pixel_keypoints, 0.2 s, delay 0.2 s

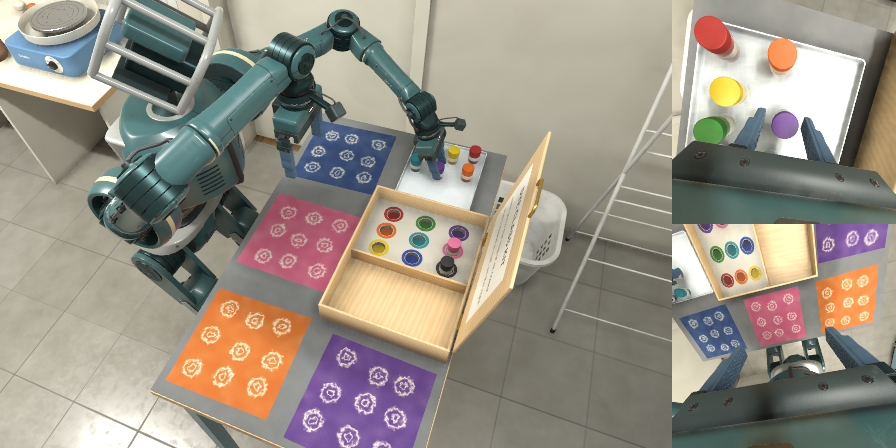R -61 -142 979, 5 61 79, -38 74 -55, 110. L 289 -159 1427, 35 67 66, -38 74 -55, 51. Base. Camera 1091, -5 -61 -79

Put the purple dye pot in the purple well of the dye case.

R461315500 L592364500599422506604407495 B500500500
